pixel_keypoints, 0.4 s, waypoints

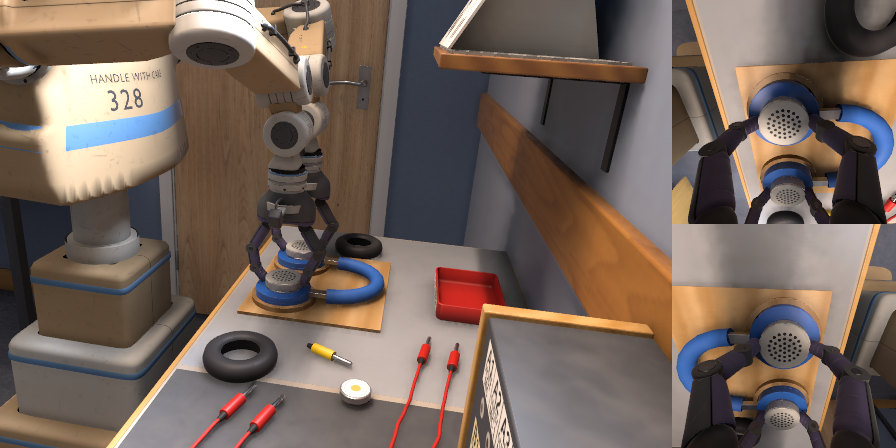R -84 84 868, -6 94 34, -98 -11 14, 52, tips 0 -34 145, 0 35 146. L -63 41 995, -6 94 34, 98 12 -13, 52, tips 0 35 146, 0 -34 146. Base. Camera 419, 6 -94 -34

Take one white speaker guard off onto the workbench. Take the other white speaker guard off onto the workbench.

R450467498464575500431568497t500535486i500450476 L468444502480538503450532501t500464486i500550477
